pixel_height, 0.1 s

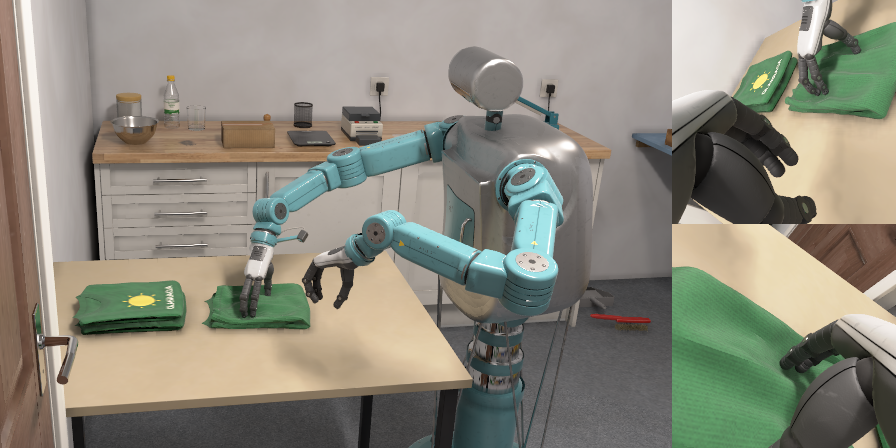R -144 833 1671, 0 100 -1, -30 -1 -95, 94, tips 16 -8 123, 21 96 126, 4 106 125. L 17 703 1442, -8 100 5, 87 10 -48, 30, tips 15 -24 124, 21 -69 125, 4 -69 125. Base. Camera 856, 2 35 94, 100 -5 0

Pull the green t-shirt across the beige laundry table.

R259300022500510500499t500500501i500498501m500500501 L327298153500500500499t500501500i500499500m500500500
